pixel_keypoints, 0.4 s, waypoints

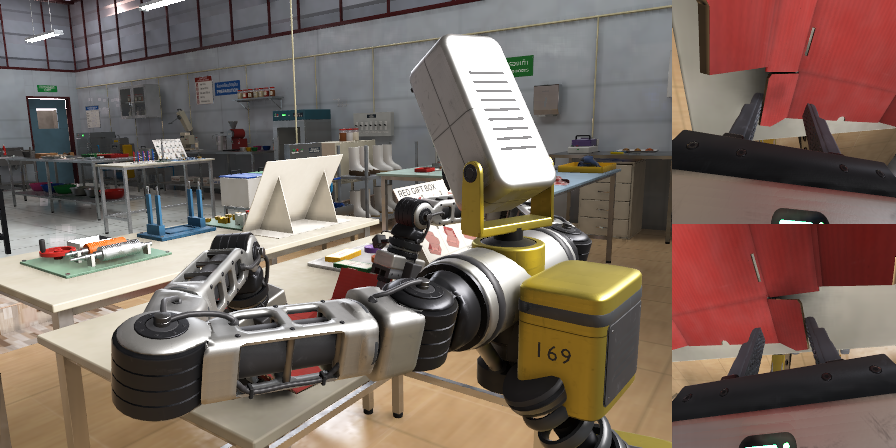R 101 179 1116, -27 96 4, 67 16 73, 51. L -116 226 893, 14 87 46, 65 -44 63, 50. Base. Camera 432, -3 -98 -18

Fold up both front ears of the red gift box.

R548532460522620461542622459 L438580537465652533438685538 B500500500
